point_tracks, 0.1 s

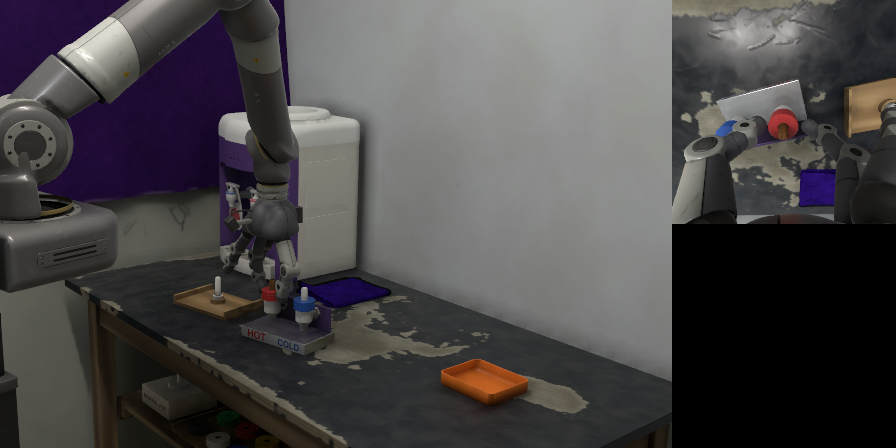R -124 121 1746, -2 97 24, -57 -20 80, 48, tips 0 -36 175, 30 123 158, 0 34 178, -30 123 158. Base. Camera 635, 2 -97 -24
0: (271.3, 225.2, 1.717)
1: (280.1, 290.2, 1.719)
2: (262.2, 281.1, 1.772)
3: (0.000, -0.036, 0.175)
4: (0.030, 0.123, 0.158)
5: (0.000, 0.034, 0.178)
6: (-0.030, 0.123, 0.158)
base: (0.000, 0.000, 0.000)

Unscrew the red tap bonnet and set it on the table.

0: (271.3, 224.7, 1.717)
1: (272.7, 290.5, 1.713)
2: (269.3, 279.9, 1.778)
4: (0.030, 0.124, 0.157)
6: (-0.030, 0.124, 0.157)
